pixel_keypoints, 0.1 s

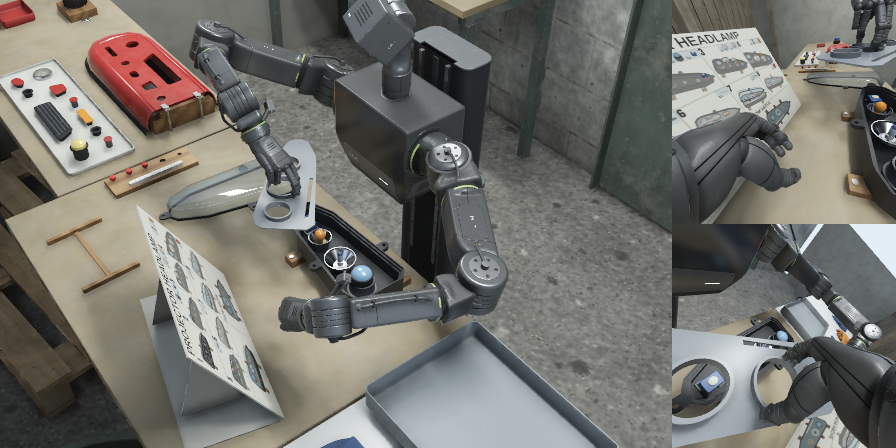R -119 -87 1761, 2 74 67, 73 44 -52, 65, tips 13 4 105, 20 81 106, 5 81 105, -8 35 47, -18 35 43. L -61 177 1590, 20 28 94, 94 21 -26, 24, tips 13 -21 105, 20 -58 106, 5 -57 105, -8 -34 55, -18 -32 50. Base. Camera 1311, -3 -74 -67

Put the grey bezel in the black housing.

R460387494450446490477462499t502532495i499483501m500483499r500499501l500500500 L453616500480637500457629501t500500500i500500500m500500500r500500500l500500500 B500500500
